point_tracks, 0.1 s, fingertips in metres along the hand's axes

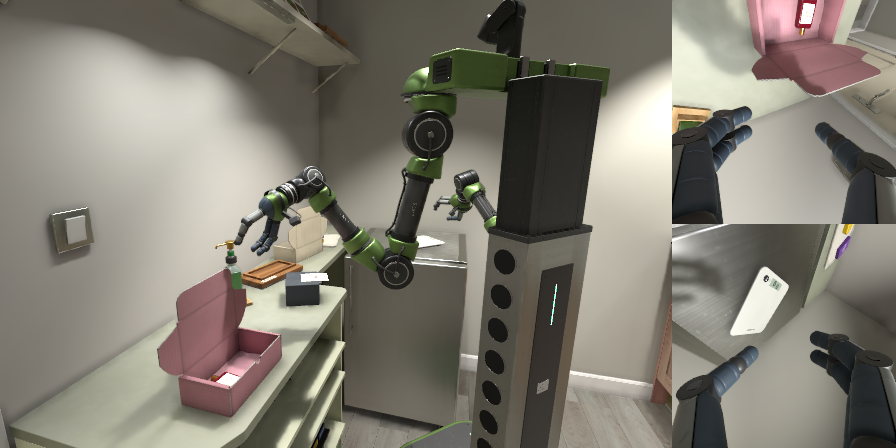R 477 -51 1673, -37 31 87, -73 -68 -7, 57, tips 0 -37 145, 12 36 146, -12 37 146. L -221 52 965, -54 84 -7, -34 -30 -89, 70, tips 0 44 145, 12 -43 147, -12 -43 147. Base. Camera 540, 0 -97 -23
0: (460.6, 201.8, 1.568)
1: (448.7, 217.3, 1.676)
2: (436.4, 205.5, 1.671)
3 thumb: (0.000, -0.037, 0.145)
4 index: (0.012, 0.036, 0.146)
5 middle: (-0.012, 0.037, 0.146)
10: (274.5, 204.2, 0.974)
11: (238.4, 238.6, 0.925)
12: (257.5, 247.5, 1.005)
13 thumb: (0.000, 0.044, 0.145)
14 index: (0.012, -0.043, 0.147)
15 middle: (-0.012, -0.043, 0.147)
base: (0.000, 0.000, 0.000)

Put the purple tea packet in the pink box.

0: (460.6, 201.7, 1.568)
1: (448.7, 217.4, 1.676)
2: (436.4, 205.4, 1.671)
3 thumb: (0.000, -0.038, 0.145)
4 index: (0.012, 0.037, 0.146)
10: (277.6, 187.7, 1.020)
11: (237.3, 214.0, 0.982)
12: (257.1, 226.5, 1.057)
15 middle: (-0.012, -0.044, 0.147)
